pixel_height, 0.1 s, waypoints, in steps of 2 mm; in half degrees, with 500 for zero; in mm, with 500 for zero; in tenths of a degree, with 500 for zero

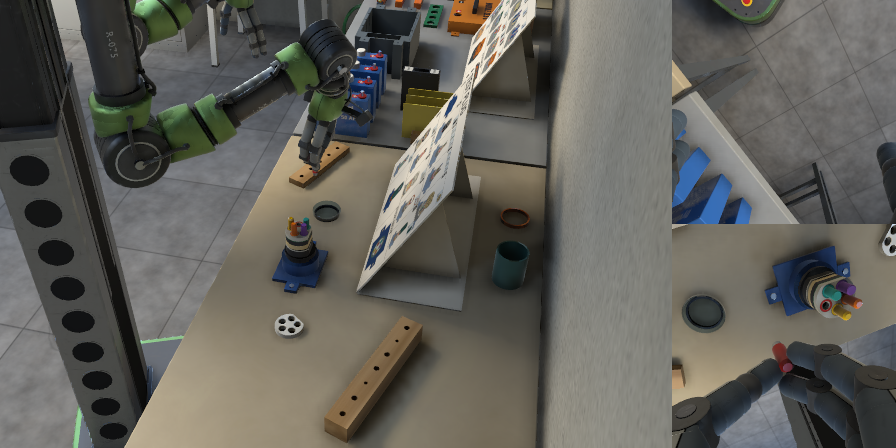R -43 761 1115, -25 96 -14, -39 -24 -89, 0, tips 0 -10 145, 12 11 147, -12 3 144. L -227 761 1613, 0 100 0, -64 0 77, 126, tips 0 75 145, 12 -74 147, -12 -74 147. Base. Camera 1802, 0 64 77, 100 0 0

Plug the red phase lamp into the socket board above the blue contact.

R311159521501499500501t500505498i500491497m500500501 L238038523501500500500 B469464454
